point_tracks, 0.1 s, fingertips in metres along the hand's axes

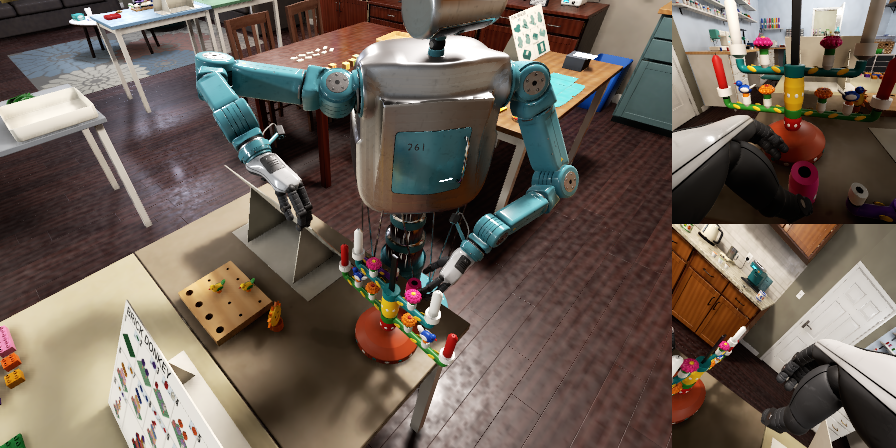R -80 -11 739, 20 85 49, 61 29 -74, 38, tips 15 20 125, 21 73 125, 4 73 125. L 243 158 1011, -58 44 69, 34 -64 69, 65, tips 15 -7 125, 21 -86 126, 4 -86 126. Base. Camera 1628, -3 -74 -67
0: (279.1, 161.7, 0.680)
1: (287.8, 213.5, 0.760)
2: (303.0, 221.5, 0.717)
3 thumb: (0.015, 0.020, 0.125)
4 index: (0.021, 0.073, 0.125)
5 middle: (0.004, 0.073, 0.125)
10: (459.0, 265.0, 0.929)
11: (426.2, 269.5, 1.041)
12: (420.8, 292.4, 0.982)
13 thumb: (0.015, -0.007, 0.125)
14 index: (0.021, -0.086, 0.126)
15 middle: (0.004, -0.086, 0.126)
base: (0.000, 0.000, 0.000)

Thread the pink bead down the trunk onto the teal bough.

0: (279.1, 161.7, 0.680)
1: (287.9, 213.6, 0.760)
2: (303.1, 221.5, 0.717)
10: (453.5, 269.5, 0.945)
11: (421.5, 274.5, 1.054)
12: (416.5, 295.0, 1.001)
13 thumb: (0.016, -0.011, 0.125)
14 index: (0.021, -0.082, 0.126)
15 middle: (0.004, -0.081, 0.126)
